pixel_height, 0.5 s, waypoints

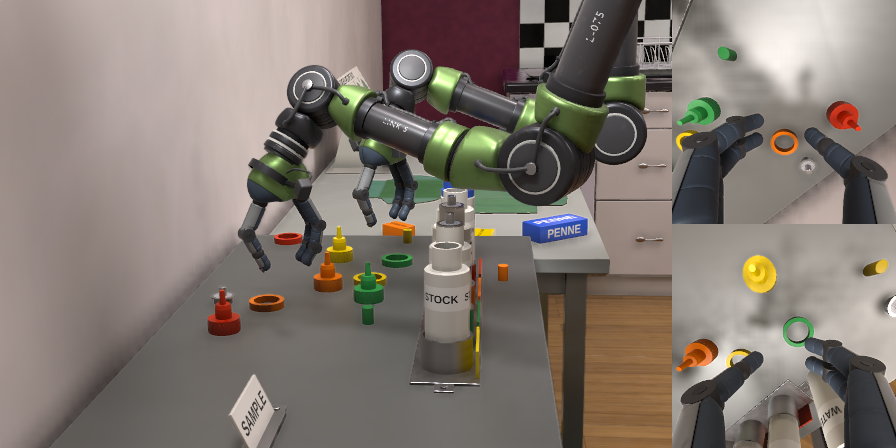R 70 389 1672, 1 100 1, 75 -2 66, 45, tips 0 -32 146, 12 31 147, -12 31 147. L -88 388 1413, 3 100 2, -90 3 -43, 44, tips 0 31 145, 12 -30 146, -12 -30 146. Base. Camera 483, -1 23 97, 100 3 0

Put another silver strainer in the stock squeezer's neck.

R384217086500500500501t500500500i500501500m500500500 L220272051498457501499t500500501i500500500m500500500 B500500500
